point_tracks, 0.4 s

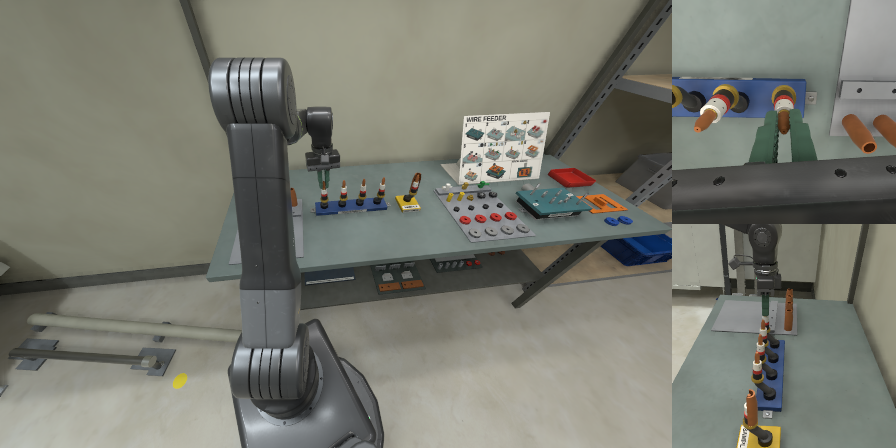R -44 -146 820, 0 71 71, -97 16 -16, 11. Base. Camera 620, 0 -71 -70
0: (321.5, 152.7, 0.736)
1: (327.0, 182.6, 0.823)
2: (318.7, 183.7, 0.818)
base: (0.000, 0.000, 0.000)

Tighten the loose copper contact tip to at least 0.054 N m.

0: (321.3, 152.6, 0.736)
1: (328.8, 182.3, 0.824)
2: (316.5, 184.0, 0.817)
